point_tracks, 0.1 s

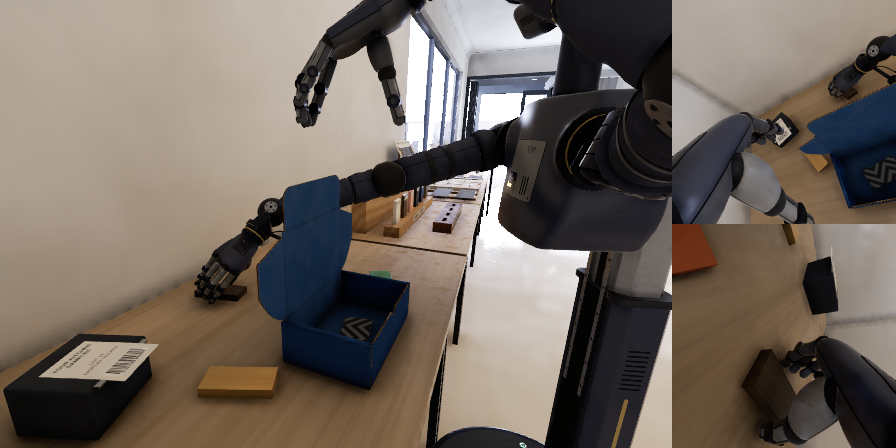R -273 156 803, -55 78 29, -18 22 -96, 72, tips 15 3 125, 21 90 126, 4 90 126, -13 91 122, -28 92 108. L 22 -139 436, 0 96 26, 97 6 -22, 96, tips 15 12 123, 21 -106 124, 4 -106 125, -13 -107 122, -28 -104 102. Base. Camera 1228, 0 -96 -26
0: (244.0, 250.0, 0.769)
1: (229.3, 281.0, 0.847)
2: (209.8, 296.8, 0.759)
3: (0.015, 0.003, 0.125)
4: (0.021, 0.090, 0.126)
5: (0.004, 0.090, 0.126)
6: (-0.013, 0.091, 0.122)
7: (-0.028, 0.092, 0.108)
10: (353.0, 10.1, 0.404)
11: (397.4, 114.8, 0.423)
12: (308.9, 115.8, 0.449)
13: (0.015, 0.012, 0.123)
14: (0.021, -0.106, 0.124)
15: (0.004, -0.106, 0.125)
16: (-0.013, -0.107, 0.122)
17: (-0.028, -0.104, 0.102)
base: (0.000, 0.000, 0.000)

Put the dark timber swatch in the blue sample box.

0: (243.9, 250.3, 0.769)
1: (229.4, 281.3, 0.848)
2: (209.8, 297.2, 0.759)
3: (0.015, 0.004, 0.125)
6: (-0.013, 0.091, 0.121)
7: (-0.028, 0.093, 0.109)
10: (352.6, 10.4, 0.405)
11: (397.0, 114.8, 0.424)
12: (308.7, 115.9, 0.449)
